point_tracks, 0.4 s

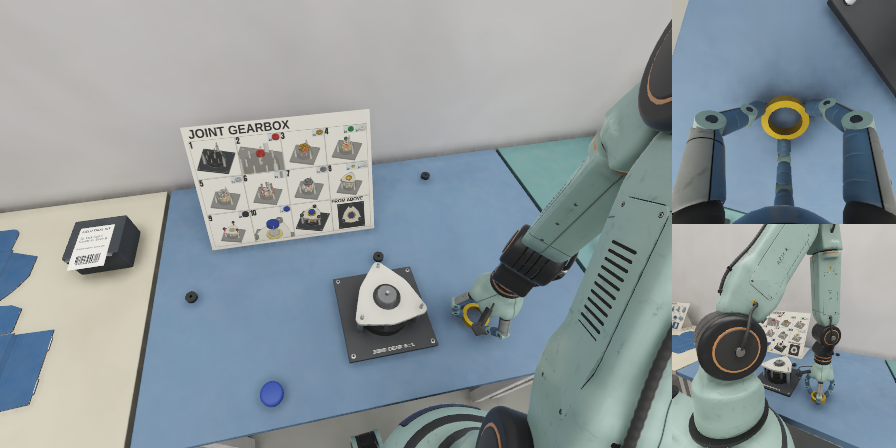R 307 198 703, 0 60 80, -35 -75 56, 51, tips 0 -32 147, 30 18 147, -30 17 147. Base. Camera 700, 0 -60 -80
0: (498.6, 290.3, 0.607)
1: (486.3, 329.4, 0.683)
2: (466.7, 299.7, 0.723)
3: (0.000, -0.032, 0.147)
4: (0.030, 0.018, 0.147)
5: (-0.030, 0.017, 0.147)
base: (0.000, 0.000, 0.000)

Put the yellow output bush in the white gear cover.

0: (508.5, 280.0, 0.573)
1: (492.0, 319.0, 0.653)
2: (475.4, 294.7, 0.685)
3: (0.000, -0.027, 0.145)
4: (0.024, 0.014, 0.145)
5: (-0.024, 0.013, 0.145)
